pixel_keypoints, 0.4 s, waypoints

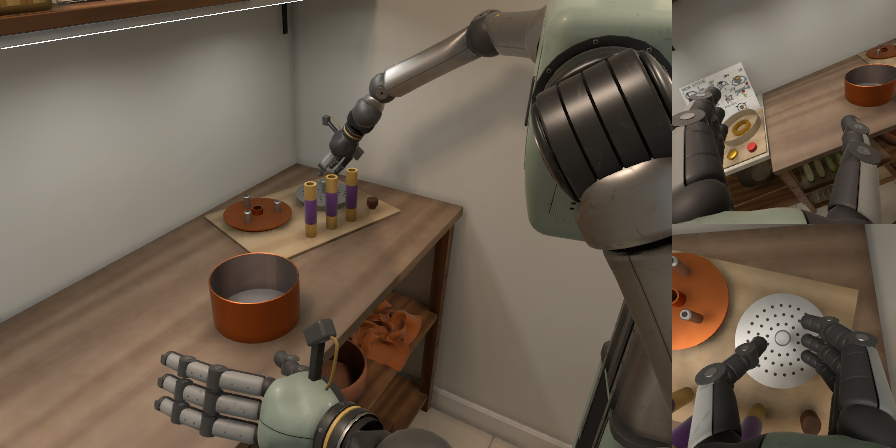R -25 -163 1544, -45 54 71, 56 -44 70, 37, tips 0 -28 145, 23 27 146, 0 27 146, -23 27 147. L -109 158 570, -74 -19 65, 66 4 75, 126, tips 0 76 145, 23 -74 147, 0 -74 147, -23 -74 147. Base. Camera 722, 1 -88 -48

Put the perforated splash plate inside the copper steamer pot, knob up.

R508392514484435515494426511t500503500i500498500m500497500r500497500 L477789501 B500500500
